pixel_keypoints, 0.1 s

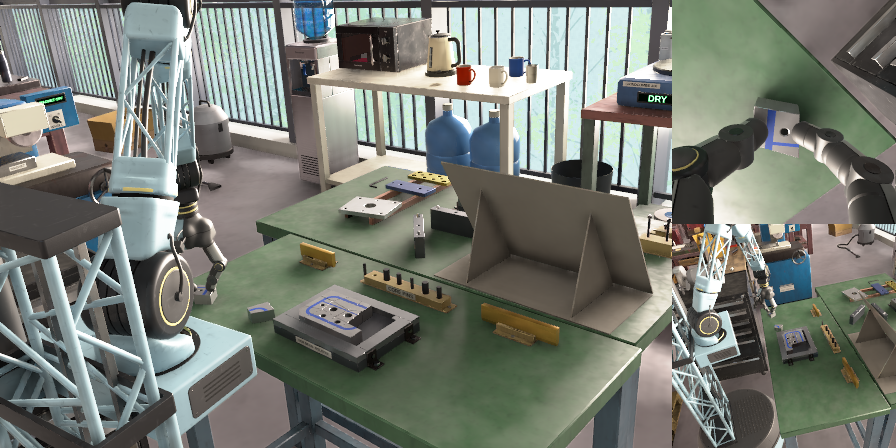R -321 139 1628, 10 92 39, -99 5 13, 21, tips 0 -27 177, 30 117 163, 0 17 179, -30 116 164. Camera 767, -9 -92 -38

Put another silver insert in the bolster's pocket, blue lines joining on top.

R355507494369577494359578493t500527489i500492505m500464480r500492505
